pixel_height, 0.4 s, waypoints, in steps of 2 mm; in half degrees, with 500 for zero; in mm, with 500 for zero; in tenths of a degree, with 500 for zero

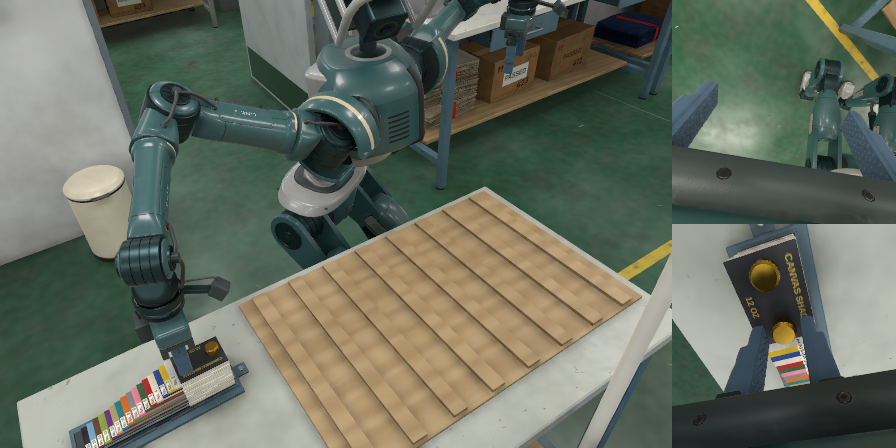R -283 669 500, -2 100 -1, 47 1 -88, 30. L 430 556 1313, 1 100 0, -47 1 -88, 110. Base. Camera 1570, -4 63 77, 100 6 0

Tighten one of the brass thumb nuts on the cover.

R180357450503388501500 L513059507 B500500500
